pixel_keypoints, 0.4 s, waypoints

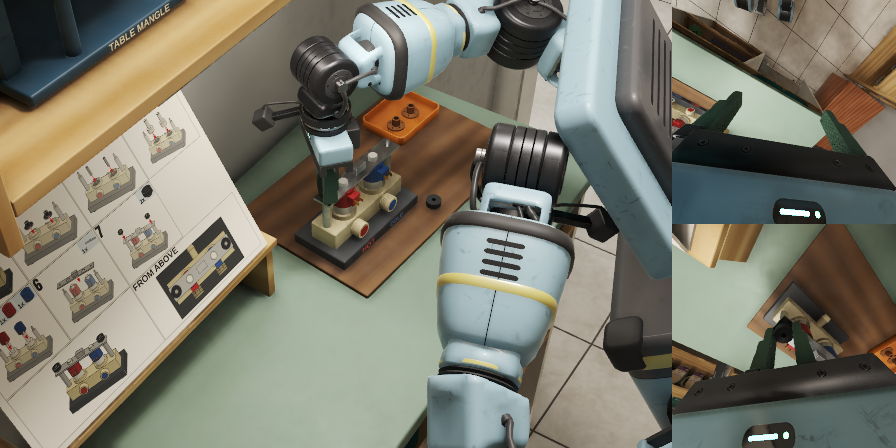R -13 -52 1418, 1 71 71, -27 -68 69, 24. L 175 92 1045, 1 70 71, -26 69 -68, 110. Base. Camera 1110, -1 -70 -71

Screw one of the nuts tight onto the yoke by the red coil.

R489349500492465496489425504 L675510500 B500500500
